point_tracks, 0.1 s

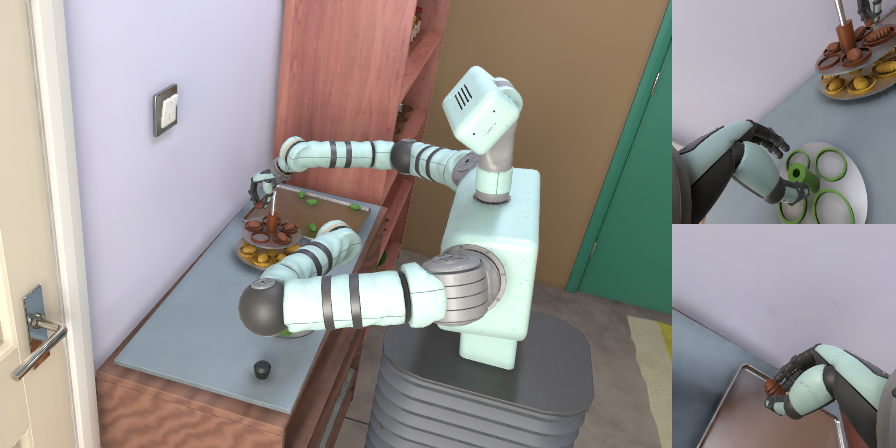R -207 -59 1824, -12 86 49, -82 -37 44, 17, tips 13 24 105, 18 54 105, 3 52 106. L -101 146 1451, -9 78 62, 96 22 -14, 45, tips 13 -10 104, 18 -68 105, 3 -68 105. Base. Camera 948, 12 -86 -50
0: (262.6, 162.0, 1.765)
1: (264.8, 204.0, 1.816)
2: (254.4, 199.3, 1.832)
3: (0.013, 0.024, 0.105)
4: (0.018, 0.054, 0.105)
5: (0.003, 0.052, 0.106)
10: (291.3, 248.3, 1.377)
11: (303.0, 293.4, 1.446)
12: (274.7, 286.5, 1.456)
13: (0.013, -0.010, 0.104)
14: (0.018, -0.068, 0.105)
15: (0.003, -0.068, 0.105)
base: (0.000, 0.000, 0.000)

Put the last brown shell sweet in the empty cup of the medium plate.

0: (261.5, 155.3, 1.740)
1: (261.7, 197.1, 1.794)
2: (255.4, 194.3, 1.803)
3: (0.013, 0.030, 0.103)
4: (0.017, 0.050, 0.104)
5: (0.004, 0.048, 0.105)
10: (291.5, 248.3, 1.377)
11: (303.2, 293.4, 1.446)
12: (274.8, 286.4, 1.455)
15: (0.003, -0.067, 0.105)
